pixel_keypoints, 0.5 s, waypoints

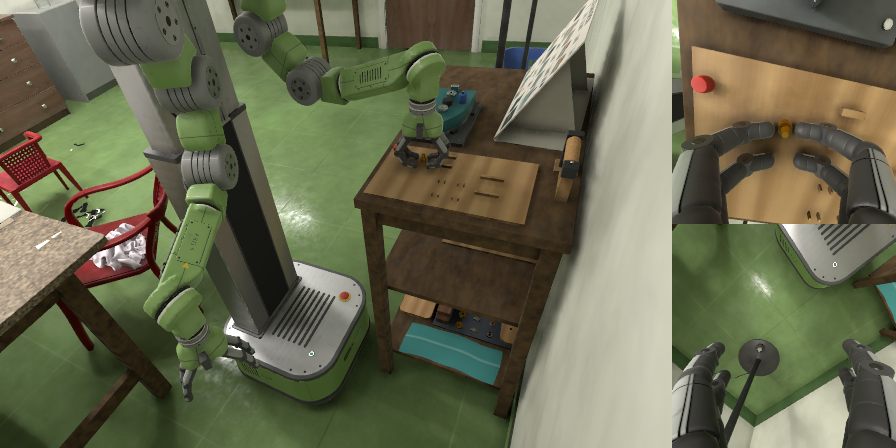R -249 321 884, 14 73 67, 89 -39 24, 126, tips 18 -74 147, 18 74 147, -18 74 147, -18 -74 147. L 217 -150 1031, 14 72 68, 95 9 -30, 19, tips 19 18 130, 18 -17 130, -18 -17 130, -18 18 130. Base. Camera 1483, -14 -73 -67

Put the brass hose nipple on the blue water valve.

R365676500352744500416697500t500500500i500500500m500500500r500500500 L585347501590411503579410500t500495500i500505500m500504500r500495500 B500500500
